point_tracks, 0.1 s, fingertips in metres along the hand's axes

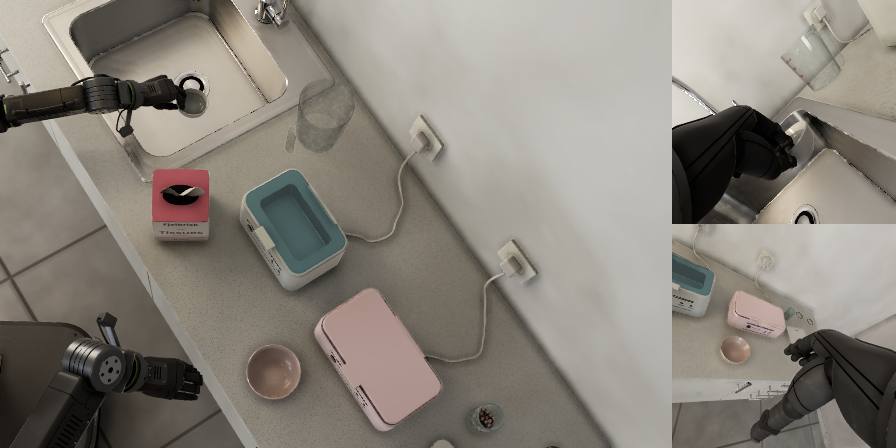R -285 255 1387, -16 33 93, 99 4 15, 81, tips 13 -10 103, 18 89 104, 3 90 105, -11 90 102, -24 88 86. L -364 -272 1898, 23 17 96, -89 44 14, 0, tips 13 -36 104, 20 -45 105, 6 -45 106, -9 -36 47, -18 -35 43. Camera 1793, 16 -33 -93
0: (162.7, 362.8, 1.276)
1: (134.6, 374.7, 1.380)
2: (195.7, 375.7, 1.395)
3 thumb: (0.013, -0.010, 0.103)
4 index: (0.018, 0.089, 0.104)
5 middle: (0.003, 0.090, 0.105)
6 ring: (-0.011, 0.090, 0.102)
7 little: (-0.024, 0.088, 0.086)
10: (152.9, 87.4, 1.783)
11: (172.4, 106.4, 1.900)
12: (179.9, 102.4, 1.897)
13 thumb: (0.013, -0.036, 0.104)
14 index: (0.020, -0.045, 0.105)
15 middle: (0.006, -0.045, 0.106)
16 ring: (-0.009, -0.036, 0.047)
17 little: (-0.018, -0.035, 0.043)

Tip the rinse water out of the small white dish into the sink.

0: (161.3, 363.5, 1.274)
1: (133.4, 375.3, 1.378)
2: (194.6, 376.3, 1.393)
10: (152.8, 87.6, 1.782)
11: (172.3, 106.5, 1.899)
12: (179.8, 102.5, 1.896)
13 thumb: (0.013, -0.069, 0.083)
14 index: (0.015, -0.026, 0.094)
15 middle: (0.003, -0.025, 0.092)
